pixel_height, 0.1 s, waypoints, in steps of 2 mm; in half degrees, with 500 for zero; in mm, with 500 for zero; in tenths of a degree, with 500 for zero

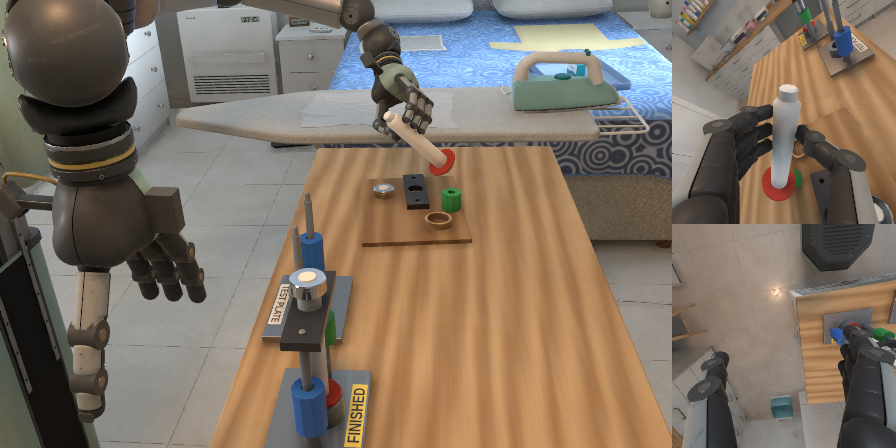R -182 333 451, 0 100 0, 19 0 98, 126, tips 0 -75 145, 23 74 147, 0 74 147, -23 74 147. L 100 445 1198, 12 45 -89, -77 61 20, 23, tips 0 21 144, 23 -19 147, 0 -19 146, -23 -19 146. Base. Camera 1494, -3 47 88, 100 6 0

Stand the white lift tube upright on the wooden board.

R135334581500500500500i500500500m500500500r500500500 L402126527486490521485t500489496i500508498m500507498r500506498 B500500500
